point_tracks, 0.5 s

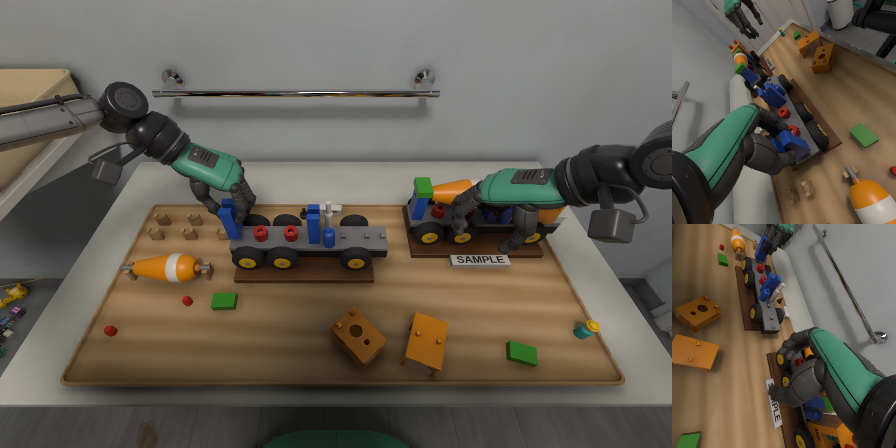R 228 17 466, 2 64 77, -78 -47 41, 52, tips 15 13 124, 24 80 125, 6 80 126, -10 41 66, -22 39 59. L -193 -19 551, -1 64 77, -100 -3 2, 16, tips 16 -30 124, 24 -61 125, 5 -60 125, -10 -42 56, -22 -42 51. Base. Head 0 43. Camera 1290, 0 -64 -77
0: (516.2, 175.4, 0.373)
1: (505.2, 246.0, 0.451)
2: (459.7, 223.3, 0.480)
3: (0.015, 0.013, 0.124)
4: (0.024, 0.080, 0.125)
5: (0.006, 0.080, 0.126)
6: (-0.010, 0.041, 0.066)
7: (-0.022, 0.039, 0.059)
10: (209.0, 160.8, 0.458)
11: (220.1, 212.5, 0.551)
12: (239.6, 213.1, 0.550)
13: (0.016, -0.030, 0.124)
14: (0.024, -0.061, 0.125)
15: (0.005, -0.060, 0.125)
16: (-0.010, -0.042, 0.056)
17: (-0.022, -0.042, 0.051)
base: (0.000, 0.000, 0.000)
head: (0.001, 0.751)

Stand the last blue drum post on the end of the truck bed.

0: (516.3, 175.5, 0.373)
1: (505.2, 246.0, 0.451)
2: (459.8, 223.3, 0.480)
6: (-0.010, 0.041, 0.065)
7: (-0.021, 0.039, 0.059)
10: (211.0, 168.3, 0.468)
11: (226.2, 217.5, 0.562)
12: (237.2, 218.2, 0.561)
13: (0.017, -0.060, 0.112)
14: (0.021, -0.047, 0.119)
15: (0.005, -0.045, 0.118)
16: (-0.010, -0.043, 0.055)
17: (-0.021, -0.042, 0.051)
head: (0.002, 0.751)
